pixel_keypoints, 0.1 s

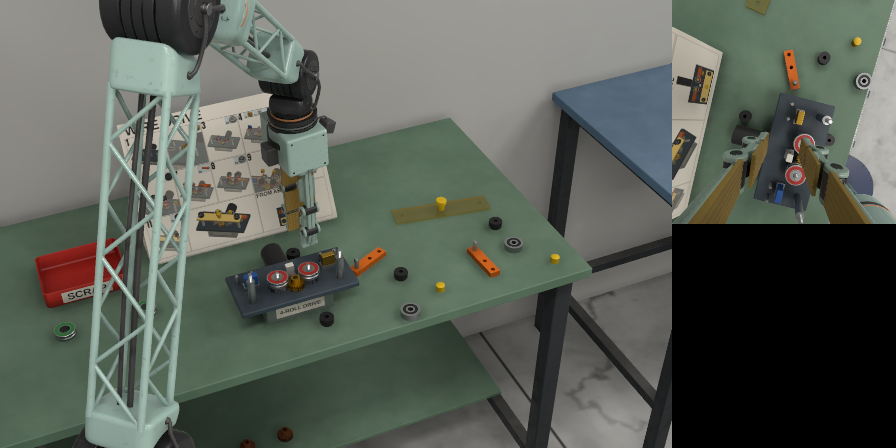R -68 5 1858, 4 79 61, 47 53 -71, 50. Base. Camera 1298, -4 -79 -61

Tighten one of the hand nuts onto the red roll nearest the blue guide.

R456421528454481526466508528 B500500500
